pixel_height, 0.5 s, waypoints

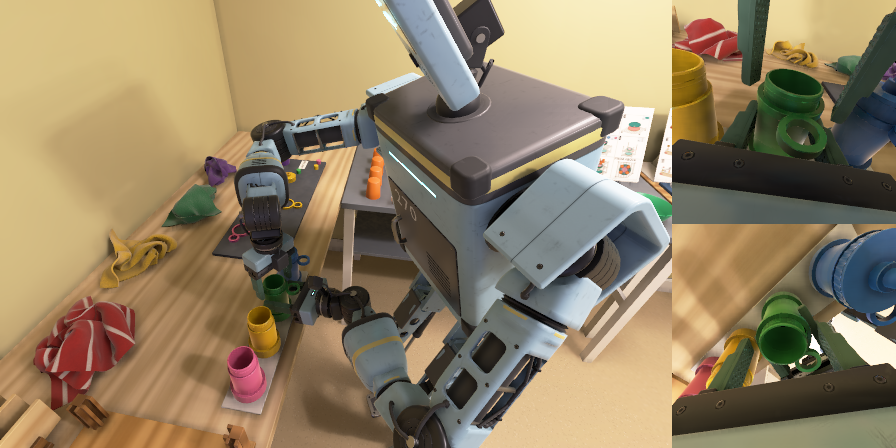R -144 606 545, 1 100 -1, 63 0 78, 78. L -145 646 545, -93 17 31, 32 1 95, 57. Base. Camera 718, 0 61 79, 100 -1 0

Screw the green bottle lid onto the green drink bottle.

R264261162500528500500 L275293071500501500490 B500500500
